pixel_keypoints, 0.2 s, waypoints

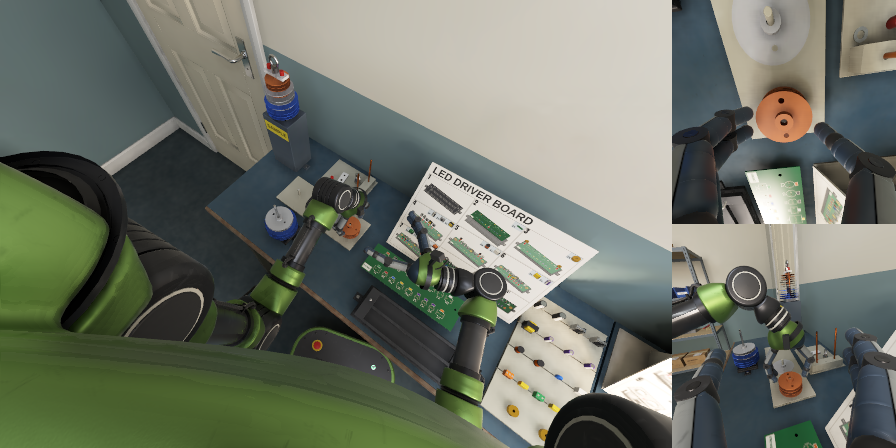R 140 26 693, -62 -69 36, 78 -55 29, 126, tips 0 -75 146, 12 74 147, -12 74 147. L 47 -6 889, 0 46 89, 78 -56 29, 67, tips 0 43 145, 12 -41 147, -12 -42 147. Camera 848, 0 -46 -89

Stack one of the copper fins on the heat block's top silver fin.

R590568501533539501575490500t500500500i500500500m500500500 L515469511522489509504508511t500498500i500502500m500502500
